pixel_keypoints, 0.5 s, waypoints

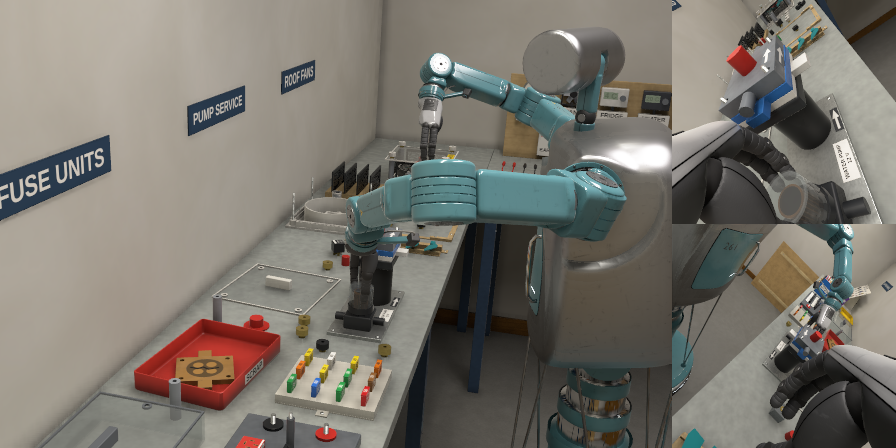R 231 -172 1944, -4 95 32, -26 30 -92, 34, tips 15 22 124, 24 71 125, 6 71 125. L 50 132 1551, -4 95 31, 14 32 -94, 41, tips 16 -19 124, 24 -75 125, 6 -75 125. Base. Camera 699, 4 -95 -32

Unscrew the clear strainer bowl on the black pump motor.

R596323500t500499500i500500500m500500500 L527513501534604509517594492t501482496i499510498m500510497 B500500500
